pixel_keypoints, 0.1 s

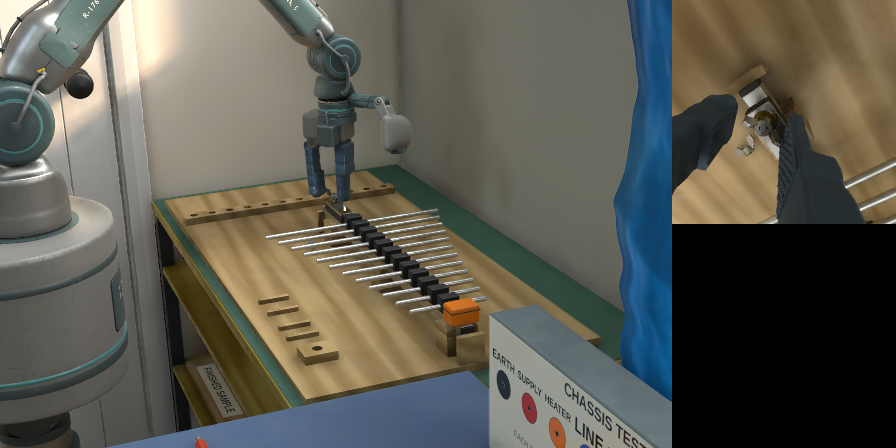R 9 -53 1995, 5 94 33, 87 12 -48, 37. Base. Camera 707, -5 -94 -33

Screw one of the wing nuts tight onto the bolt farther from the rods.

R501355504489453497521451510 B500500500
